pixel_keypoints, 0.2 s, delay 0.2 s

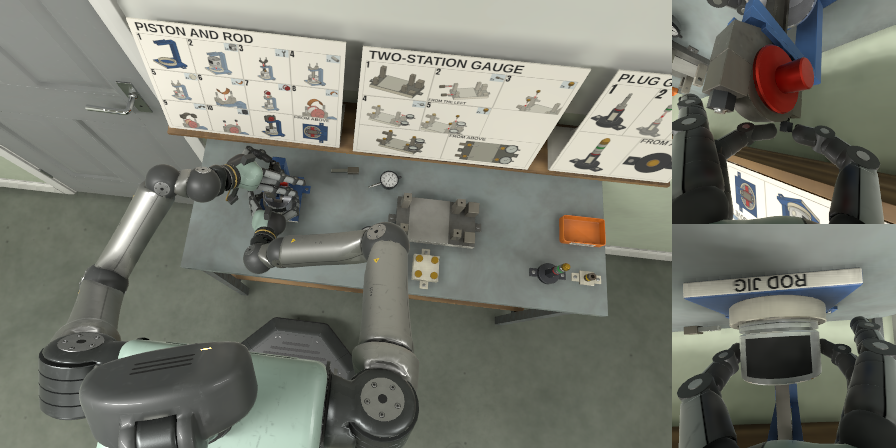R -169 -75 1319, 11 -70 71, -99 -12 4, 77, tips 0 -52 145, 23 78 145, 0 43 145, -23 77 145. L -156 -156 1173, 57 -30 76, -68 -70 23, 15, tips 0 18 129, 23 -91 139, 0 -15 130, -23 -96 134. Base. Camera 1307, 0 -27 -96

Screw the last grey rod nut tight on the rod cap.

R432503499455462499427458499t500515499i500501500m500480497r500501500 L425441491434407496444409501t500499500i500493495m500499500r500495495 B500500500
